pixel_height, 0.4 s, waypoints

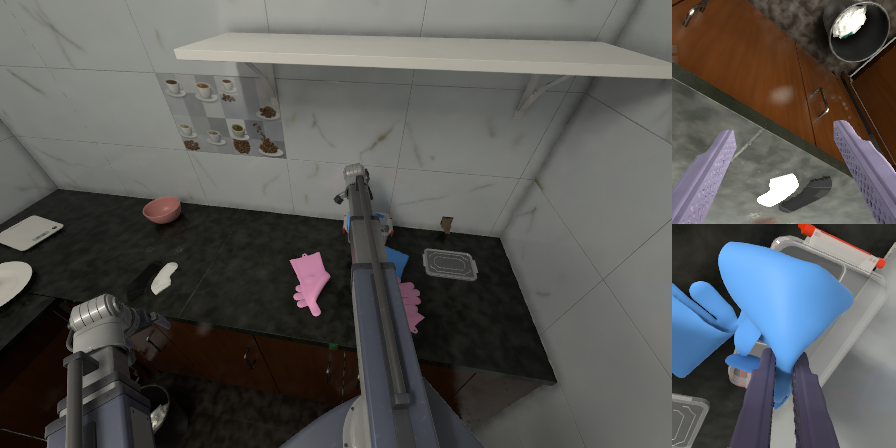R 119 693 808, 25 94 22, -21 -17 96, 12. L -498 692 323, -20 94 28, -81 0 -58, 80. Camera 844, 0 67 74, 100 0 0

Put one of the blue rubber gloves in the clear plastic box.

R368209150503530503495 L147334152500500500500
